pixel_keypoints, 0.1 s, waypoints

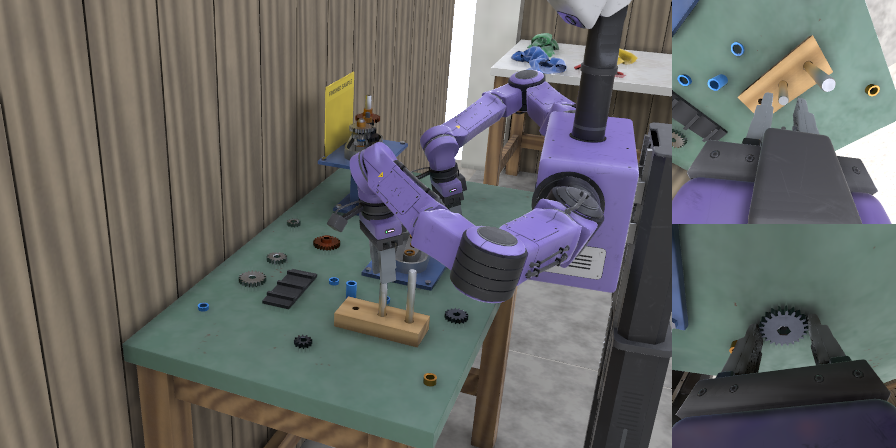R 290 -7 1921, 22 86 46, -22 -41 88, 58. L 90 88 1446, 10 89 45, 31 40 -86, 29. Base. Camera 807, 2 -91 -42

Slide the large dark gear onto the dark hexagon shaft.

R606423497619497499609480495 L542483500551578500542560500
